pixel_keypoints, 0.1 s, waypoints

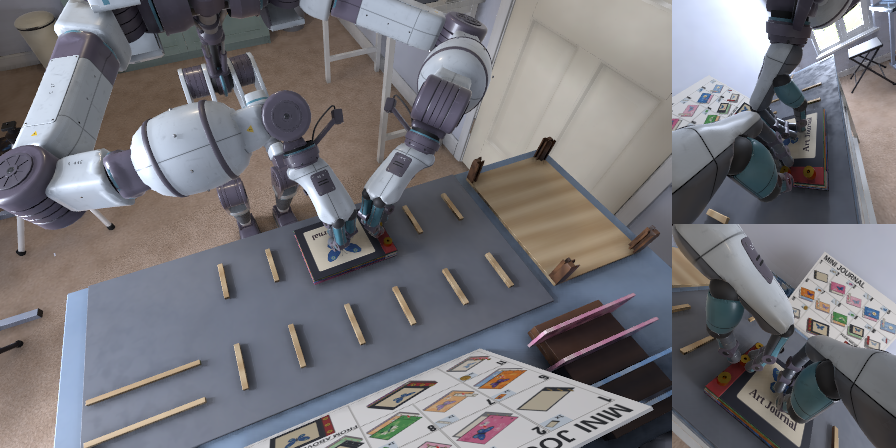R -1 20 739, 3 60 80, 50 68 -54, 0, tips 21 49 152, 33 69 154, 8 68 153. L 90 -8 753, -4 67 74, 61 -57 54, 9, tips 21 -43 153, 34 -73 155, 9 -74 155. Base. Camera 1449, -3 -60 -80

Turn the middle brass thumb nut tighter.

R496462516496514514501524515t501503499i500499500m500500500 L552430499546491496539498506t502482494i499509496m500509496 B500500500
